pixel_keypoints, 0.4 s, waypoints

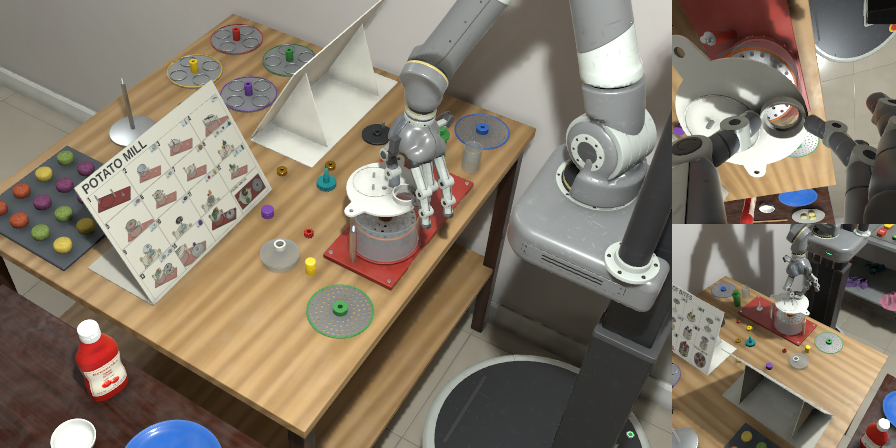R 146 -73 1706, -8 74 67, 61 57 -55, 47, tips 0 -37 176, 30 95 176, 0 33 178, -30 94 176. Camera 1373, 0 -69 -72

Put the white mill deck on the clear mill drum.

R578392515563450512579470517t500520494i500500500m500469489r500500500
